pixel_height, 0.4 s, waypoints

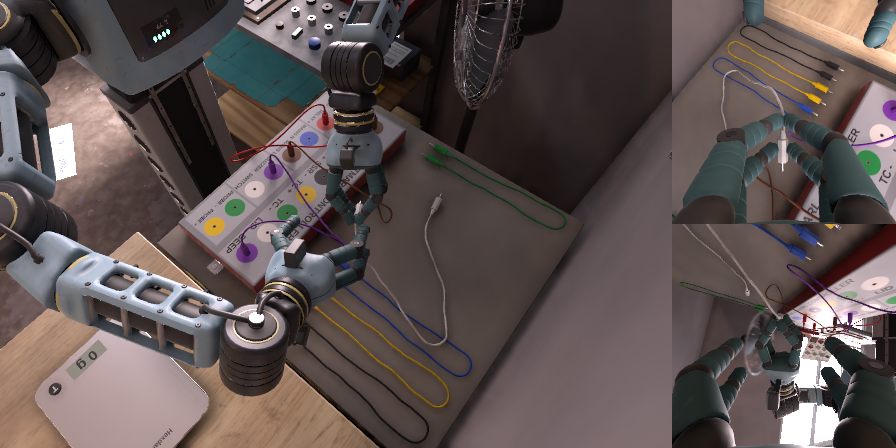R -34 559 291, 30 50 81, -95 15 26, 84, tips 19 -50 131, 19 50 131, -19 51 131, -19 -51 131. L 7 624 372, 1 82 -57, -99 9 12, 0, tips 19 6 131, 19 -7 131, -19 -13 131, -19 11 131. Base. Camera 751, -3 87 49, 100 4 0

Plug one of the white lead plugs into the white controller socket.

R330235142t500500500i500500500m500500500r500500500 L339202147483518496500t500497498i500505498m500507498r500494498 B500500500
